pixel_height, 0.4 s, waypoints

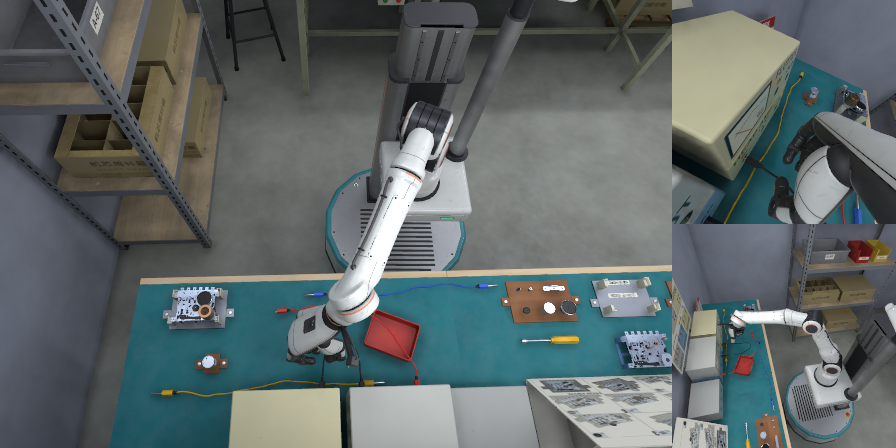R -20 1100 159, 24 94 -23, -97 24 -4, 11, tips 24 43 154, 25 90 156, 9 62 105, -14 57 93, -30 56 84. Base. Camera 1164, 1 90 44, 100 -1 0

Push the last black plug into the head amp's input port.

R322375031498501500501t500500500i500500500m499500500r500500501l500499500
